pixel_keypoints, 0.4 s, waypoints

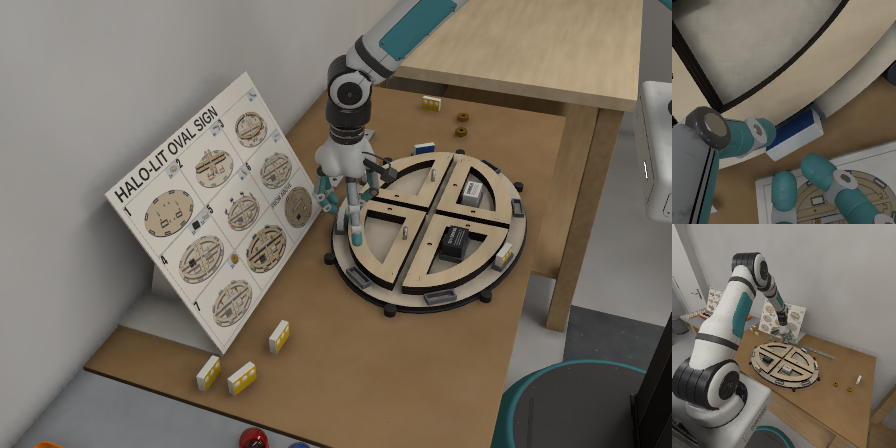R 13 -37 1256, -3 76 65, -99 -10 7, 27, tips 0 -23 147, 112 -36 129, 12 17 146, -12 17 146, -112 -36 129. Base. Camera 786, -1 -80 -60

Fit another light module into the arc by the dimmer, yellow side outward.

R539322581546408569524395582t500501500i500500500m500500500r500500500l500500500 B500500500
